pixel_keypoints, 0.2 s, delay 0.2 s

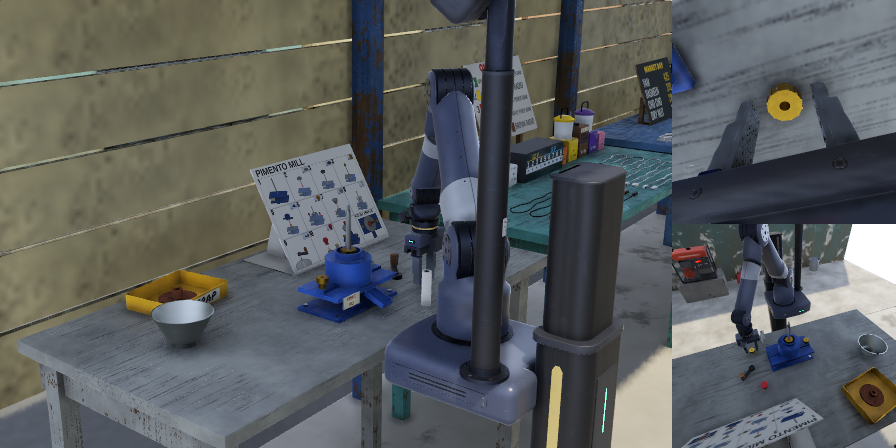R 220 132 2234, 1 96 29, 64 -23 74, 46. Base. Camera 817, -1 -96 -29

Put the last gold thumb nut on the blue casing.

R587515501579588501594576501 B500500500
